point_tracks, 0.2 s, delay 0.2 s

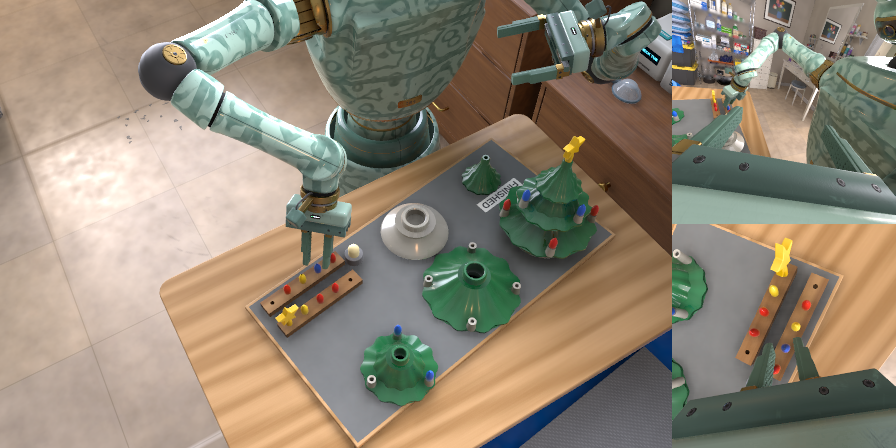R -37 67 1235, -6 86 51, -97 -17 18, 27. L 313 -303 1171, -98 17 13, -8 -84 54, 110. Base. Camera 1115, -5 -57 -82
0: (318.4, 202.9, 1.174)
1: (327.6, 260.8, 1.231)
2: (303.6, 256.2, 1.240)
10: (579.2, 38.9, 1.155)
11: (502.4, 28.6, 1.207)
12: (518.6, 79.2, 1.136)
base: (0.000, 0.000, 0.000)

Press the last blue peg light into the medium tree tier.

0: (319.3, 210.5, 1.193)
1: (328.4, 267.2, 1.250)
2: (304.7, 262.7, 1.259)
10: (579.3, 39.0, 1.156)
11: (502.6, 28.7, 1.207)
12: (518.7, 79.3, 1.136)
